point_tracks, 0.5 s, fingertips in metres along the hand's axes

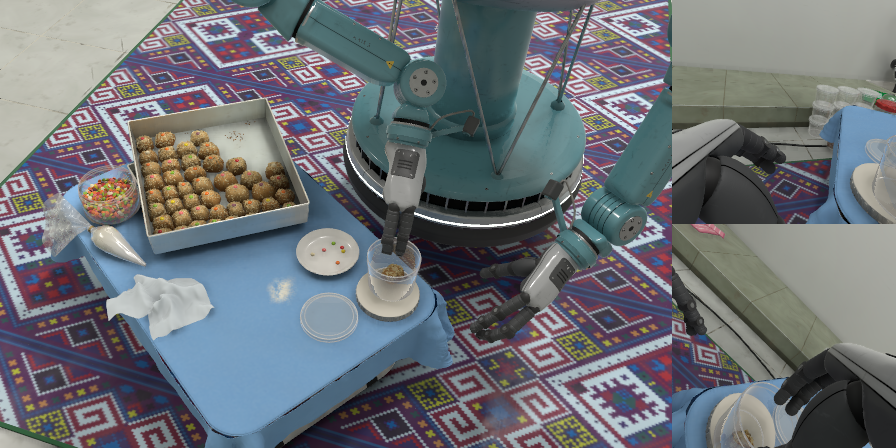R 97 17 1029, -4 76 65, -27 61 -74, 44, tips 15 18 124, 21 76 125, 4 76 125. L 223 114 1028, -74 32 59, 24 -70 68, 95, tips 15 8 124, 21 -102 125, 4 -102 126. Camera 851, 2 -70 -72
0: (408.6, 169.2, 0.952)
1: (403.8, 221.1, 1.053)
2: (395.2, 247.6, 1.006)
3 thumb: (0.015, 0.018, 0.124)
4 index: (0.021, 0.076, 0.125)
5 middle: (0.004, 0.076, 0.125)
10: (558.0, 276.9, 0.957)
11: (486.8, 270.3, 1.067)
12: (479.7, 329.6, 0.989)
13 thumb: (0.015, 0.008, 0.124)
14 index: (0.021, -0.102, 0.125)
15 middle: (0.004, -0.102, 0.126)

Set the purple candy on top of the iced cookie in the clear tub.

0: (407.7, 178.3, 0.968)
1: (402.7, 229.8, 1.068)
2: (394.0, 256.5, 1.018)
3 thumb: (0.015, 0.016, 0.124)
4 index: (0.021, 0.077, 0.125)
5 middle: (0.004, 0.078, 0.125)
13 thumb: (0.015, 0.008, 0.125)
14 index: (0.022, -0.102, 0.126)
15 middle: (0.004, -0.101, 0.125)
